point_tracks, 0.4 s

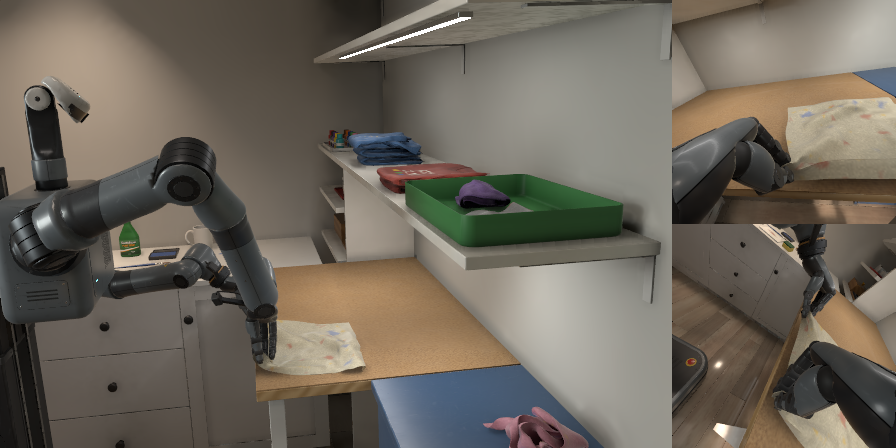R -176 300 1403, 5 100 6, -3 -6 100, 0, tips 14 38 125, 24 49 124, 6 51 127, -13 48 122. L -208 252 1619, 30 94 -17, -86 19 -48, 0, tips 17 -40 124, 24 -50 125, 6 -46 124, -13 -48 121. Base. Camera 1463, -4 -97 -22
0: (255.1, 302.3, 1.396)
1: (257.6, 355.4, 1.393)
2: (258.4, 353.0, 1.413)
3: (0.014, 0.038, 0.125)
4: (0.024, 0.049, 0.124)
5: (0.006, 0.051, 0.127)
6: (-0.013, 0.048, 0.122)
10: (243.7, 275.2, 1.640)
11: (252.7, 319.5, 1.615)
12: (259.6, 317.5, 1.624)
13: (0.017, -0.040, 0.124)
14: (0.024, -0.050, 0.125)
15: (0.006, -0.046, 0.124)
16: (-0.013, -0.048, 0.121)
base: (0.000, 0.000, 0.000)

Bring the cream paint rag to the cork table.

0: (248.2, 307.7, 1.400)
1: (250.3, 361.0, 1.394)
2: (251.2, 358.8, 1.414)
3: (0.021, 0.073, 0.108)
4: (0.022, 0.031, 0.116)
5: (0.006, 0.038, 0.119)
6: (-0.013, 0.048, 0.121)
10: (238.0, 278.4, 1.642)
11: (246.9, 322.7, 1.616)
12: (253.9, 320.7, 1.626)
13: (0.022, -0.071, 0.109)
14: (0.022, -0.030, 0.115)
15: (0.006, -0.038, 0.120)
